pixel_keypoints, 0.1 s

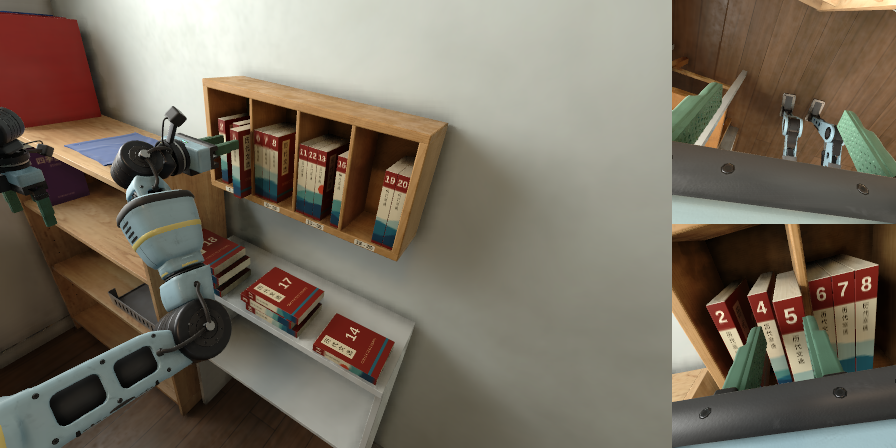R -251 -186 731, 50 -40 77, 86 35 -37, 36. L -729 -25 770, -12 85 52, 93 28 -25, 110. Base. Camera 685, 12 -85 -52

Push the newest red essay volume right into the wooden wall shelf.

R342404520378380517395389517 L178413501 B500500500
